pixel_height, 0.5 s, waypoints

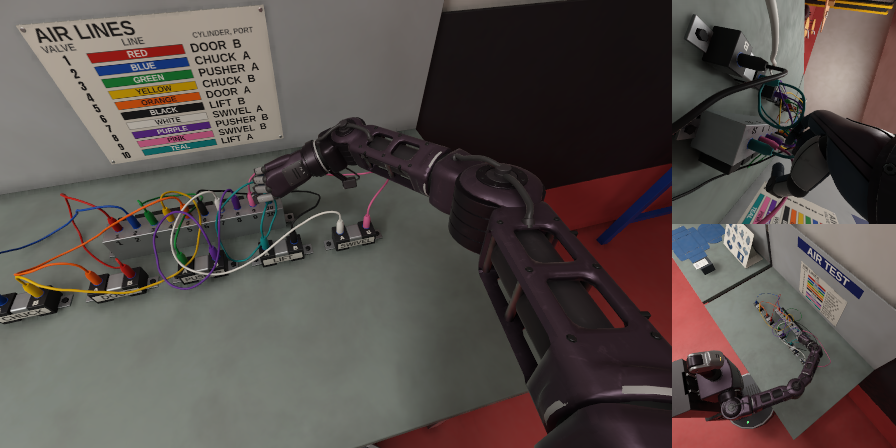R -143 427 457, -69 53 49, -57 1 -82, 17, tips 14 20 91, 14 62 91, 5 37 63, -8 34 56, -18 33 49. Base. Head 0 50. Camera 534, 0 77 64, 100 0 0

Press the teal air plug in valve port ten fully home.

R272159188500500500499t500499501i500498500m500499500r500500499l501500501 B500500500 E501500
